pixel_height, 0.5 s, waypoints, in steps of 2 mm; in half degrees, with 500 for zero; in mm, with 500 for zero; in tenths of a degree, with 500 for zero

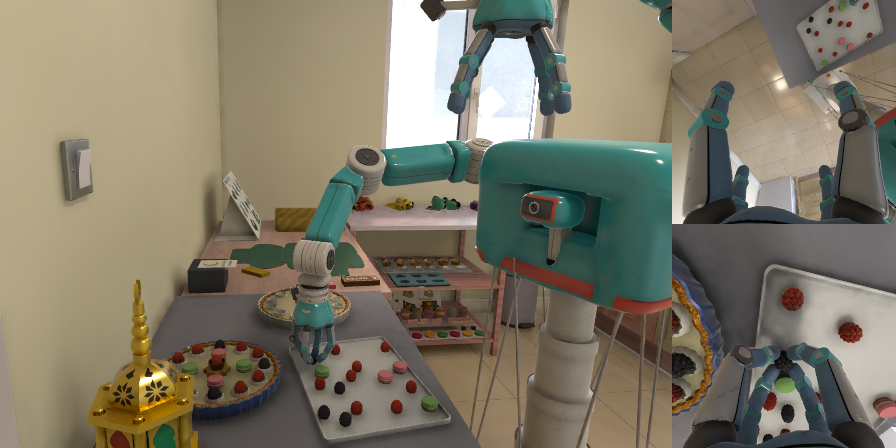R -38 481 899, 0 100 0, 96 0 -29, 17, tips 0 -15 123, 14 0 124, 0 15 123, -16 0 123. L 190 -24 544, 0 100 0, -48 0 88, 126, tips 0 73 123, 73 0 123, 0 -73 123, -73 0 123. Base. Camera 1272, 1 21 98, 100 -2 0

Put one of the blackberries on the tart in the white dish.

R311320419500509500485t500503499i494500498m500494498r504500498 L504103648
